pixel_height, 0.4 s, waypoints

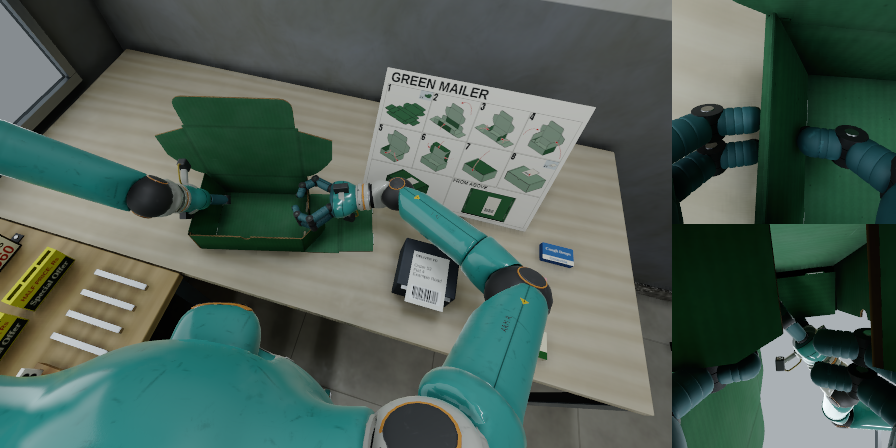R -89 626 389, -97 22 4, -5 -6 -100, 30, tips 0 -23 128, 12 25 130, -12 24 130. L -299 668 420, 8 86 51, 100 -7 -3, 20, tips 0 17 127, 12 -20 129, -12 -21 129. Base. Camera 706, 1 88 47, 100 -1 0

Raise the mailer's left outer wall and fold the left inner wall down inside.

R295206064498500502503t500497501i500499500m500500500 L210200033499500497481t500490497i500510498m500511498 B500500500
